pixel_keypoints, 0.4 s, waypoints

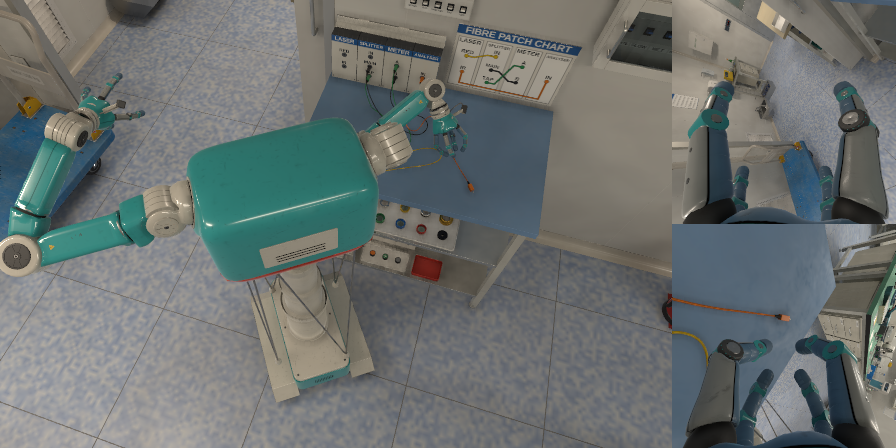R 387 -239 1572, 41 84 35, -32 50 -81, 38, tips 0 -26 123, 26 0 123, 0 26 123, -26 0 123. L -582 -320 1262, 11 -53 84, 91 38 12, 126, tips 0 73 123, 73 0 123, 0 -73 123, -73 0 123. Base. Camera 1364, -1 -49 -87

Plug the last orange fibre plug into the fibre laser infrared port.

R627370518633419517625428516t500500500i500500500m500500500r500500500 L255341500 B500500500
